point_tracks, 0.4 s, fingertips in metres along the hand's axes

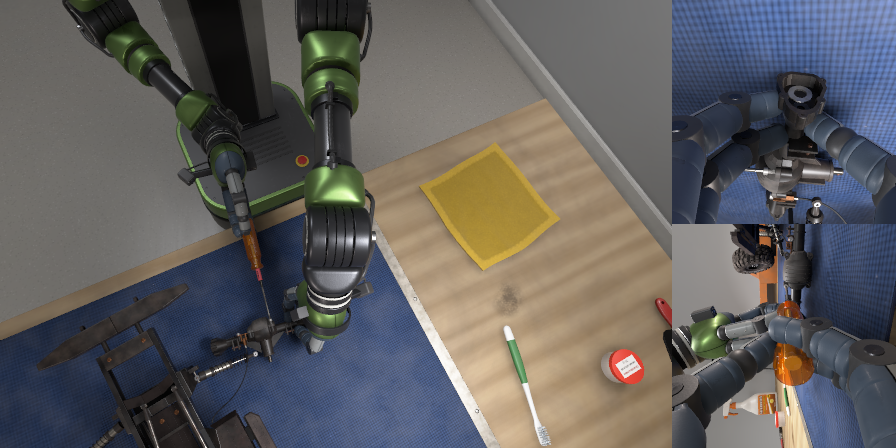R -152 7 700, 29 93 -21, -21 28 94, 2, tips 0 -10 144, 12 0 144, -12 17 145. L -64 153 682, -38 32 87, 30 93 -21, 9, tips 0 20 144, 12 -8 144, -12 -4 145. Camera 722, 6 -36 -93
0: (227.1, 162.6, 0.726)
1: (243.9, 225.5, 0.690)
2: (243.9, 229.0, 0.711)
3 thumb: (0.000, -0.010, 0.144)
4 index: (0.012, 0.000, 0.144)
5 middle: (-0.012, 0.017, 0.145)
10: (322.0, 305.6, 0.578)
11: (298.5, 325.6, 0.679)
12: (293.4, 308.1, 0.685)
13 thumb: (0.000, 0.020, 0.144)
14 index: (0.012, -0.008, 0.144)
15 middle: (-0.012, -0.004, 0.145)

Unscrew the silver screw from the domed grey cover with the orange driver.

0: (226.1, 163.7, 0.728)
1: (239.1, 227.7, 0.693)
2: (246.4, 228.6, 0.711)
3 thumb: (0.000, 0.008, 0.135)
4 index: (0.012, 0.005, 0.146)
5 middle: (-0.012, -0.017, 0.125)
10: (321.8, 305.9, 0.579)
11: (297.6, 322.8, 0.681)
12: (294.2, 310.8, 0.685)
13 thumb: (0.000, -0.014, 0.126)
14 index: (0.012, 0.025, 0.120)
15 middle: (-0.012, 0.016, 0.135)
